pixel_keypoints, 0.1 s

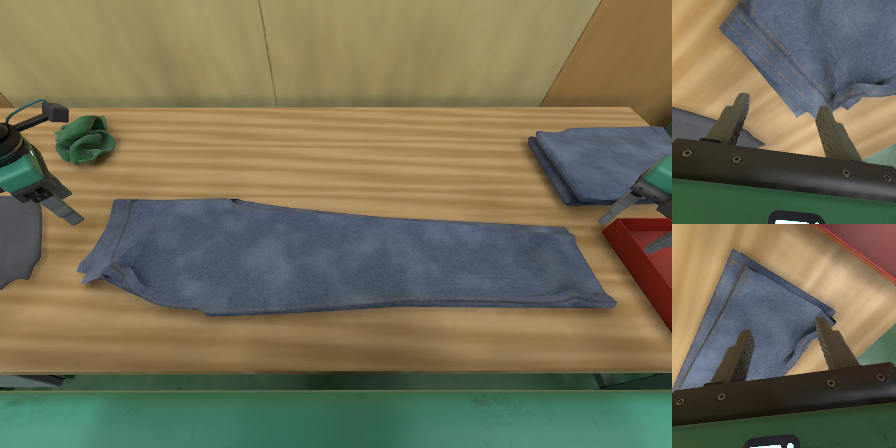R 500 12 502, -6 57 82, 64 65 -41, 65. L -491 -36 540, 2 56 83, 66 62 -43, 70. Base. Head 0 52. Camera 1336, 0 -61 -79

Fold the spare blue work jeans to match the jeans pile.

R854440524758492512811533524 L180393535249485530229450522 E500500
